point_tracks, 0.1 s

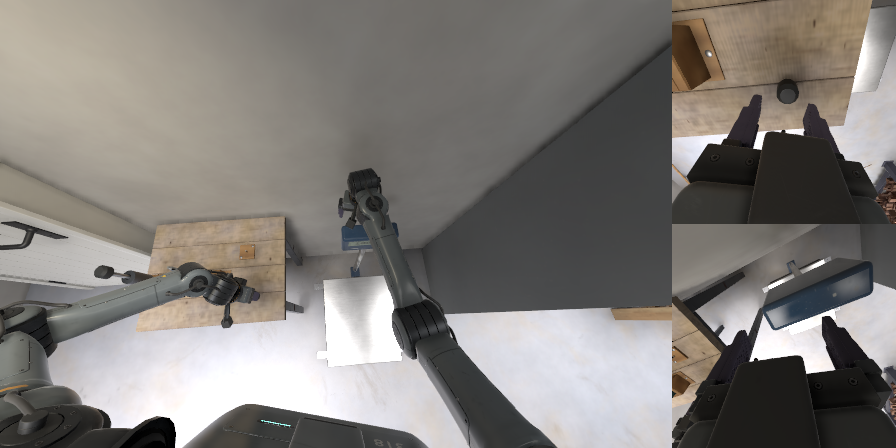R 71 -31 831, 0 36 93, 99 14 -6, 94. L -314 250 860, 1 34 94, 98 18 -8, 56. Base. Camera 967, 0 -36 -93
0: (358.9, 197.8, 0.719)
1: (339.2, 211.7, 0.834)
2: (372.3, 216.2, 0.828)
10: (232.3, 291.0, 0.747)
11: (256.4, 295.8, 0.857)
12: (235.9, 291.4, 0.863)
base: (0.000, 0.000, 0.000)

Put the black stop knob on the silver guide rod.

0: (358.5, 197.9, 0.719)
1: (338.8, 211.8, 0.834)
2: (372.0, 216.3, 0.827)
10: (235.4, 290.2, 0.752)
11: (258.5, 295.8, 0.861)
12: (238.0, 291.4, 0.867)
